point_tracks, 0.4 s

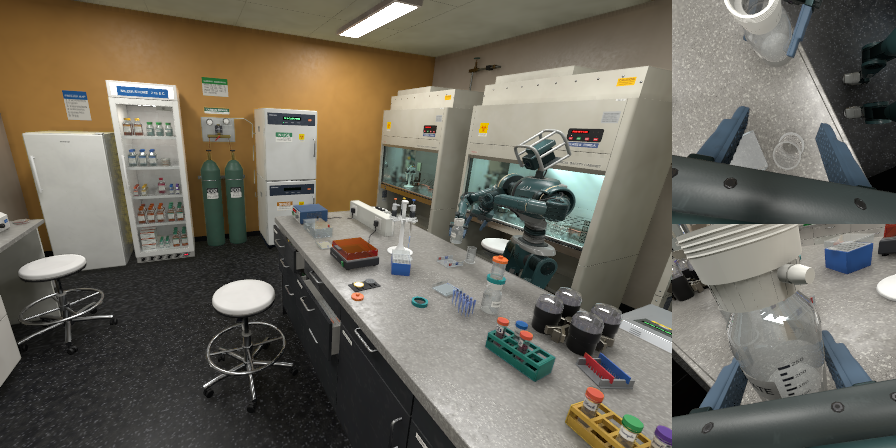R 751 69 1916, -42 48 -77, -90 -15 40, 68. L 785 10 1753, -13 72 69, 93 33 -16, 70. Base. Camera 1616, 4 -95 -30
0: (458.1, 224.8, 2.008)
1: (463.5, 235.3, 1.898)
2: (448.4, 233.0, 1.934)
10: (482.9, 208.9, 1.670)
11: (481.1, 227.3, 1.745)
12: (465.2, 222.1, 1.760)
base: (0.000, 0.000, 0.000)

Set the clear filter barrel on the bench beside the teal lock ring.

0: (458.0, 224.7, 2.009)
1: (462.6, 235.1, 1.900)
2: (449.2, 233.0, 1.932)
10: (494.1, 222.8, 1.617)
11: (484.0, 235.5, 1.724)
12: (472.3, 235.3, 1.686)
